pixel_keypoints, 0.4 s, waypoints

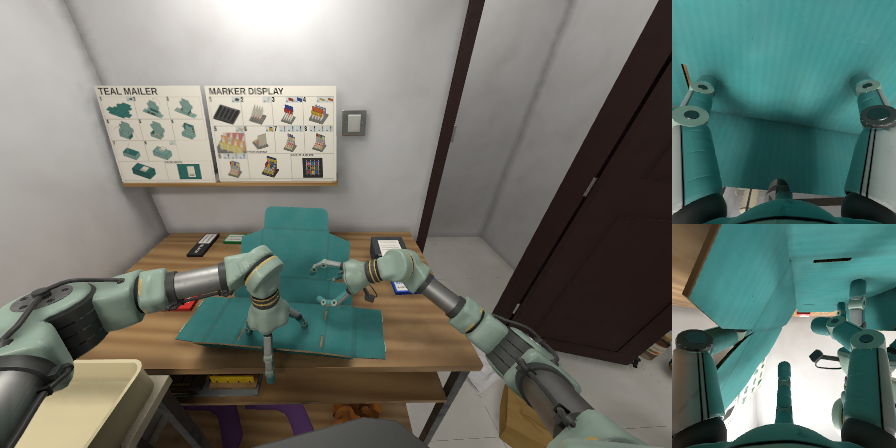R -43 172 650, -87 29 40, -41 3 -91, 70, tips 0 -43 145, 37 21 145, -37 22 146. L -153 299 565, 0 88 47, 80 -28 52, 142, tips 0 84 145, 71 -42 146, -71 -41 147. Base. Head -12 30. Camera 559, 0 -86 -51

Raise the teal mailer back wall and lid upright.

R521587465490587473478612489t500505499i500500500m500500500 L432629512465656503407708506t500492503i487507505m500500500 B500500500
